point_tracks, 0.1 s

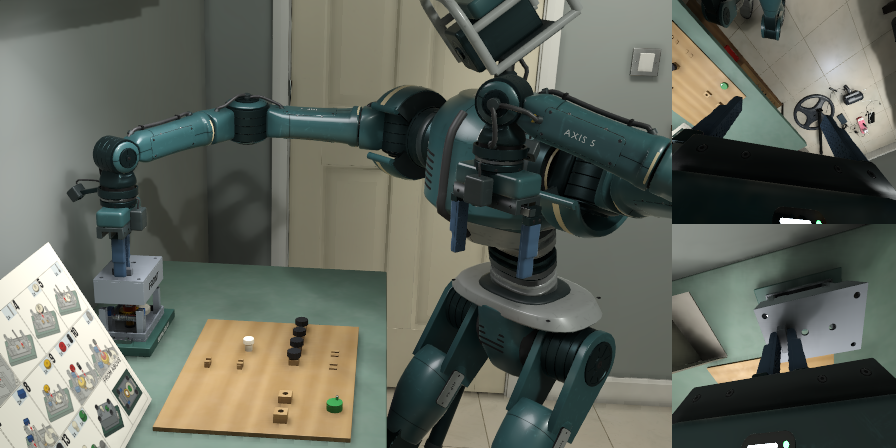R -386 80 1456, -3 96 29, 6 -29 95, 11. L 208 42 1088, -3 95 30, 60 26 -76, 110. Base. Camera 671, 3 -95 -30
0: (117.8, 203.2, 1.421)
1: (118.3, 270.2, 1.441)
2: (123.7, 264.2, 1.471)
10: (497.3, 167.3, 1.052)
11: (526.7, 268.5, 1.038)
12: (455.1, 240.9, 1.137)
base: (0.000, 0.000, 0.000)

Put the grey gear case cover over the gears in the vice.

0: (118.5, 215.8, 1.427)
1: (119.8, 281.1, 1.453)
2: (123.1, 277.2, 1.472)
10: (497.5, 167.1, 1.052)
11: (526.9, 268.4, 1.038)
12: (455.2, 240.7, 1.137)
